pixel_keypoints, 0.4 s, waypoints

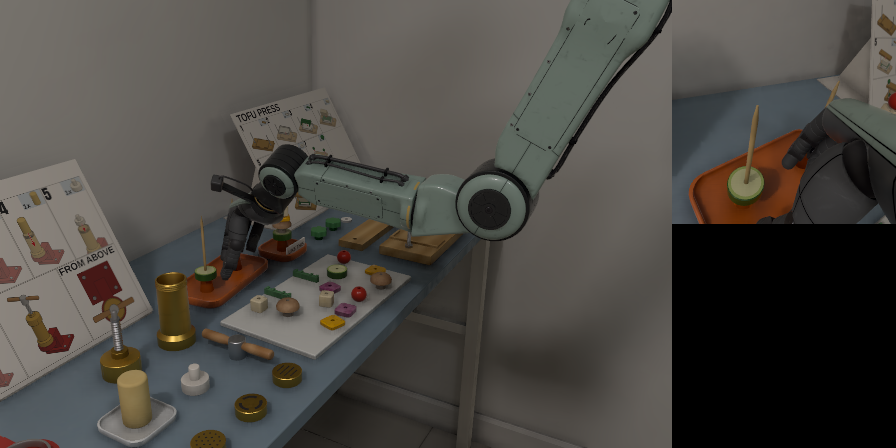R -205 70 1226, -37 89 27, -18 -36 92, 38, tips 20 17 149, 20 96 150, 8 52 89, -13 48 79. Camera 577, 0 -93 -36

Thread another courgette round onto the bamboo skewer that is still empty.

R489455532471549526462530528t500499500i500501500m500501499r500500500
